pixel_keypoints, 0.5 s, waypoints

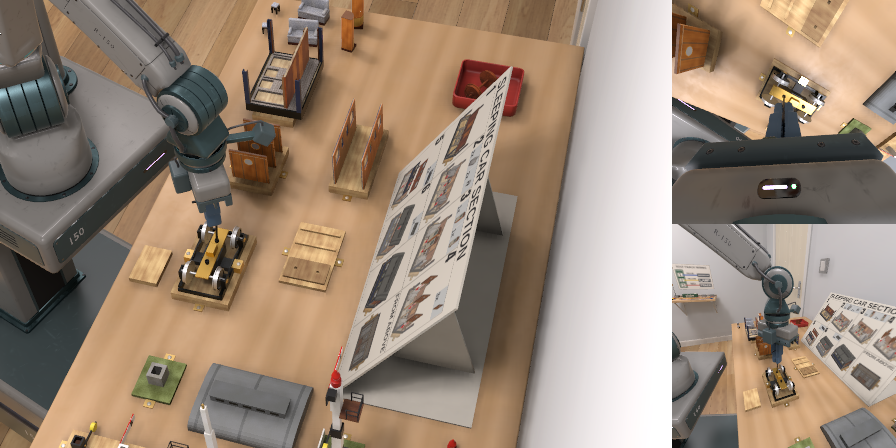R -177 -13 1421, 2 64 77, 32 72 -61, 2. Camera 1190, -1 -64 -77

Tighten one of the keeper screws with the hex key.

R366395497374476496378488499
